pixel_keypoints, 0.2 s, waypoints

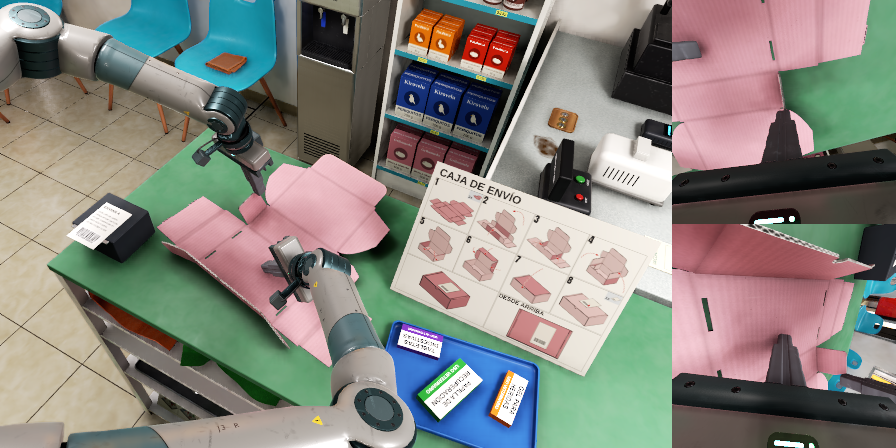R -150 96 1071, -52 4 85, -44 -87 -22, 0. L -181 -84 1126, 11 50 86, -77 -50 40, 0. Base. Camera 888, 6 -66 -75

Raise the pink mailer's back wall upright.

R455572510433577508429565509 L399407483411451485417457485 B500500500
